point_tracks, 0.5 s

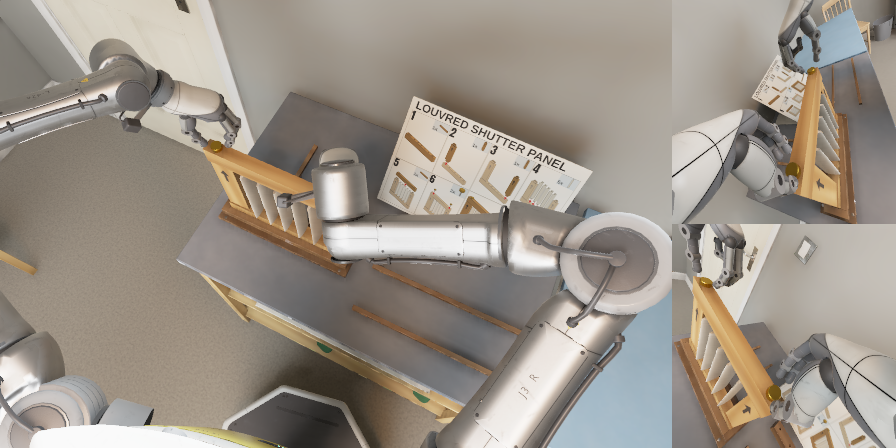R -3 -62 867, 3 42 91, 0 -91 42, 34, tips 14 26 134, 26 76 136, 7 76 135, -11 43 71. L -249 -172 926, 0 42 91, -98 16 -8, 32, tips 15 -27 135, 26 -75 135, 7 -75 135, -11 -43 71. Base. Camera 1100, -2 -42 -91
0: (330.7, 156.3, 0.758)
1: (333.3, 203.4, 0.856)
2: (333.4, 178.9, 0.878)
3: (0.014, 0.026, 0.134)
4: (0.026, 0.076, 0.136)
5: (0.007, 0.076, 0.135)
6: (-0.011, 0.043, 0.071)
10: (198.1, 100.0, 0.817)
11: (201.2, 141.0, 0.924)
12: (226.8, 137.3, 0.928)
13: (0.015, -0.027, 0.135)
14: (0.026, -0.075, 0.135)
15: (0.007, -0.075, 0.135)
16: (-0.011, -0.043, 0.071)
base: (0.000, 0.000, 0.000)

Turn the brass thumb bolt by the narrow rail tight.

0: (329.0, 156.2, 0.757)
1: (341.5, 199.1, 0.858)
2: (321.1, 182.4, 0.875)
3: (0.014, 0.025, 0.134)
10: (196.1, 96.8, 0.816)
11: (205.1, 145.0, 0.916)
12: (221.4, 127.2, 0.934)
13: (0.015, -0.026, 0.134)
